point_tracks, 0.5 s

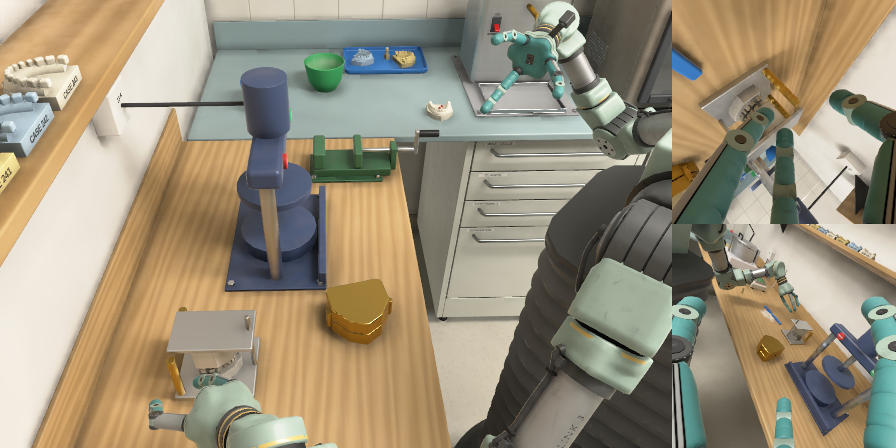R 322 -261 998, -55 62 -56, -83 -36 42, 142, tips 0 -82 147, 71 41 147, -71 41 147. L -192 241 757, -53 2 84, -84 5 -53, 44, tips 0 54 146, 13 -12 155, -16 -8 155. Camera 1677, -1 -75 -66
0: (534.6, 50.4, 1.065)
1: (556.5, 91.3, 0.964)
2: (470.2, 69.1, 1.032)
3: (0.000, -0.082, 0.147)
4: (0.071, 0.041, 0.147)
5: (-0.071, 0.041, 0.147)
10: (228.3, 422.4, 0.656)
11: (173.2, 402.5, 0.740)
12: (218.2, 392.4, 0.774)
13: (0.000, 0.054, 0.146)
14: (0.013, -0.012, 0.155)
15: (-0.016, -0.008, 0.155)

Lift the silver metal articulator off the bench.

0: (534.8, 50.5, 1.065)
1: (556.6, 91.3, 0.964)
2: (470.3, 69.0, 1.032)
10: (215.2, 404.5, 0.680)
11: (169.7, 389.5, 0.771)
12: (211.6, 371.0, 0.800)
14: (0.013, -0.013, 0.155)
